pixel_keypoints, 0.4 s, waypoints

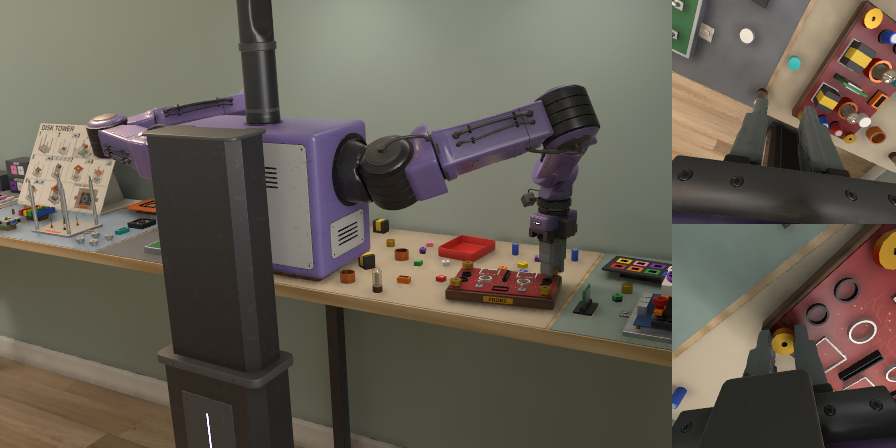R 461 92 1583, 5 96 27, -83 19 -52, 22. L -182 -76 1808, 5 96 28, 97 2 -24, 32. Base. Camera 600, -5 -96 -28

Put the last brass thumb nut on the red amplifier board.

R715483500718558507710569493 L421379500
